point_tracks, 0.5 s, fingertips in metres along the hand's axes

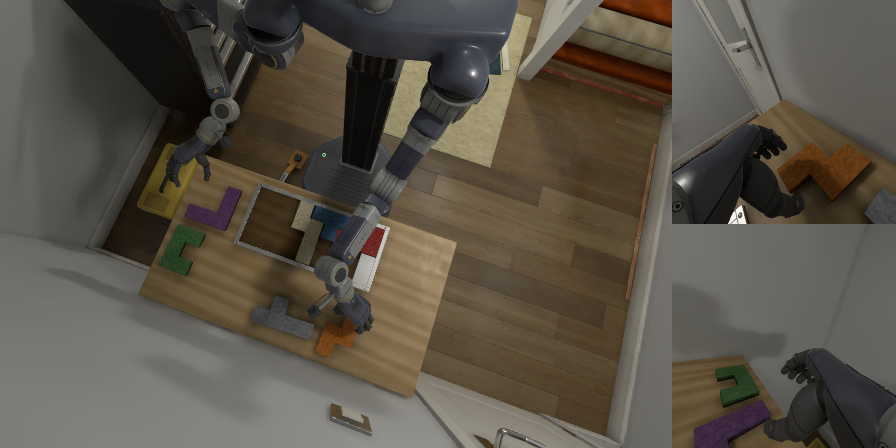R -436 -134 1029, -17 72 67, -87 21 -45, 68, tips 15 5 124, 21 88 126, 4 88 125, -12 88 122, -28 89 109. L 36 291 1024, -16 46 87, -80 -58 16, 68, tips 15 -5 124, 21 -88 126, 4 -88 125, -13 -89 121, -28 -91 109. Base. Camera 1956, 1 -20 -98
0: (186.3, 144.0, 0.948)
1: (206.1, 176.5, 1.049)
2: (175.3, 181.0, 1.009)
3 thumb: (0.015, 0.005, 0.124)
4 index: (0.021, 0.088, 0.126)
5 middle: (0.004, 0.088, 0.125)
6 ring: (-0.012, 0.088, 0.122)
7 little: (-0.028, 0.089, 0.109)
10: (355.5, 310.0, 0.919)
11: (335.3, 310.4, 1.031)
12: (358.7, 328.6, 1.017)
13 thumb: (0.015, -0.005, 0.124)
14 index: (0.021, -0.088, 0.126)
15 middle: (0.004, -0.088, 0.125)
16 ring: (-0.013, -0.089, 0.121)
17 little: (-0.028, -0.091, 0.109)
base: (0.000, 0.000, 0.000)

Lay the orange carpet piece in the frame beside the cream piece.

0: (186.3, 144.1, 0.948)
1: (206.2, 176.6, 1.049)
2: (175.3, 181.0, 1.009)
5 middle: (0.004, 0.088, 0.126)
6 ring: (-0.012, 0.089, 0.122)
7 little: (-0.028, 0.091, 0.109)
10: (356.0, 320.6, 0.939)
11: (337.1, 320.5, 1.052)
12: (363.4, 332.2, 1.045)
17 little: (-0.027, -0.091, 0.109)
